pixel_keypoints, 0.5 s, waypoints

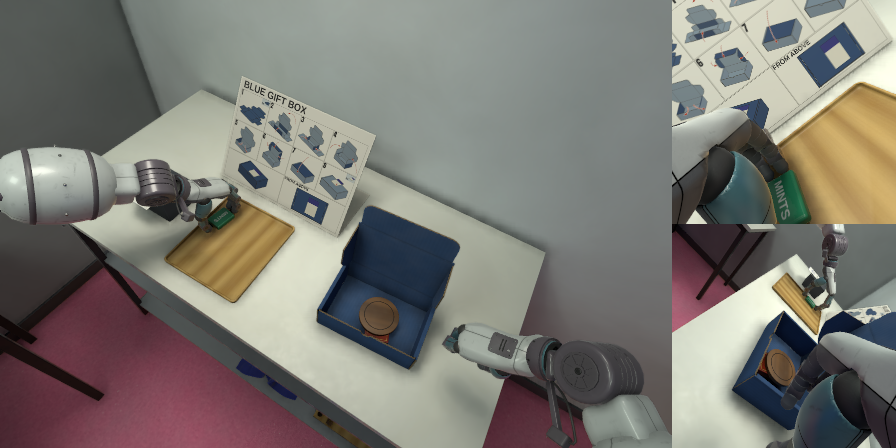R 260 258 750, 6 41 91, -85 -45 25, 23, tips 21 28 153, 23 89 154, 8 54 93. L -321 -20 1061, -5 58 81, -61 62 -49, 71, tips 22 -13 153, 30 -104 155, 6 -104 154. Camera 883, 7 -60 -80

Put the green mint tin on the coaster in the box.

R649683499640701500623686498t500501500i500500500m500500500 L375445500374501503395474498t500495500i500505500m500505500
